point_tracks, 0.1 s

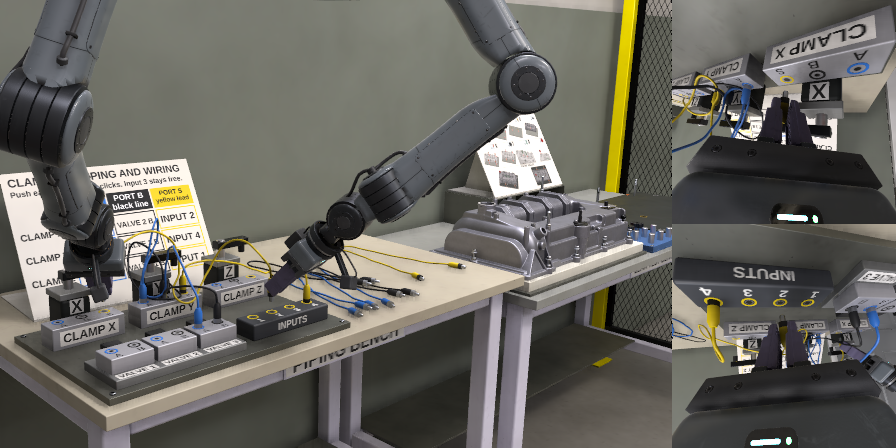R -109 112 1457, -65 61 46, -43 21 -88, 12. L -417 109 1410, -13 54 83, -99 1 -16, 12. Base. Camera 537, 2 -97 -22
0: (317.1, 245.4, 1.401)
1: (280.0, 281.7, 1.471)
2: (271.2, 286.6, 1.442)
10: (92.5, 249.9, 1.310)
11: (91.4, 284.7, 1.407)
12: (110.1, 284.2, 1.412)
base: (0.000, 0.000, 0.000)

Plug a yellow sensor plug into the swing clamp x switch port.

0: (317.5, 245.3, 1.401)
1: (278.7, 282.5, 1.466)
2: (273.3, 285.5, 1.448)
10: (92.6, 250.0, 1.310)
11: (94.8, 284.5, 1.408)
12: (106.7, 284.3, 1.411)
